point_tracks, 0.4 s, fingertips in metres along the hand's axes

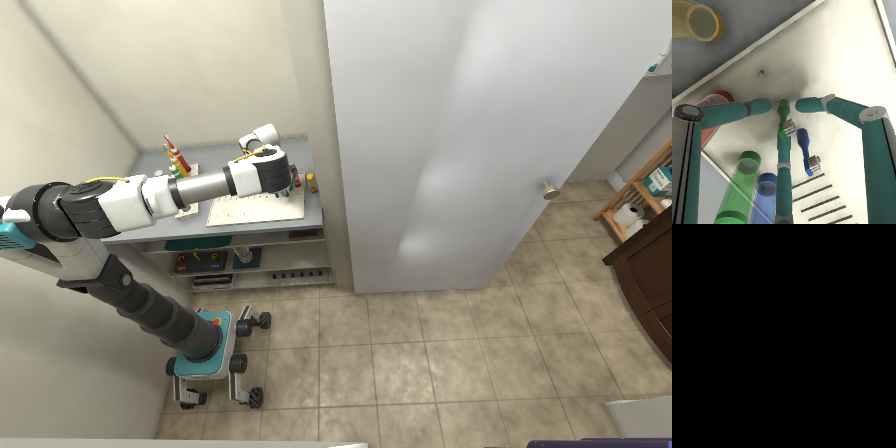R -220 -145 1320, 9 58 81, -86 46 -23, 29, tips 0 -21 200, 18 11 199, -18 10 199. Base. Camera 998, -9 -58 -81
0: (278.2, 170.3, 1.223)
1: (289.9, 187.7, 1.326)
2: (279.9, 192.5, 1.315)
3 thumb: (0.000, -0.021, 0.200)
4 index: (0.018, 0.011, 0.199)
5 middle: (-0.018, 0.010, 0.199)
base: (0.000, 0.000, 0.000)

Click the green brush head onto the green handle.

0: (278.2, 170.3, 1.223)
1: (288.2, 188.4, 1.324)
2: (281.6, 191.7, 1.316)
3 thumb: (0.000, -0.010, 0.200)
4 index: (0.011, 0.006, 0.199)
5 middle: (-0.011, 0.006, 0.199)
